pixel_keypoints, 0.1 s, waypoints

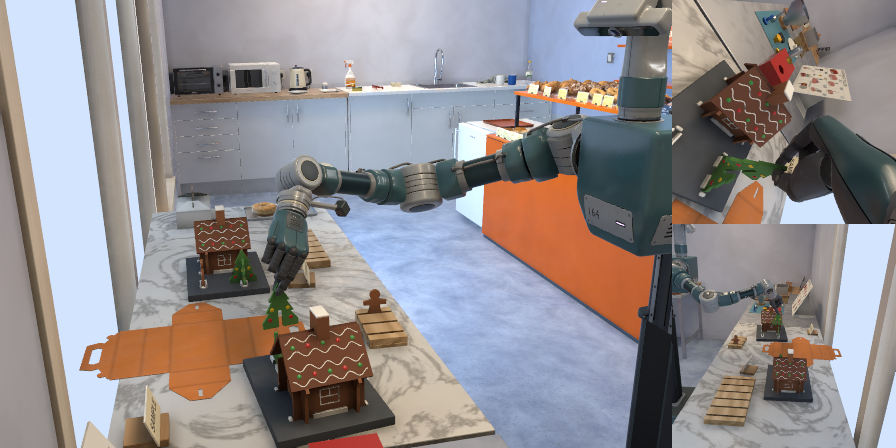R -105 116 1176, -38 92 11, 26 22 -94, 0, tips 15 37 123, 17 53 125, 6 45 63, -10 43 56, -22 42 51. Base. Camera 630, -2 -96 -29

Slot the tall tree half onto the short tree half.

R465504500439591499441596499t502510496i502490496m500500500r500500500l501499500 B500501500
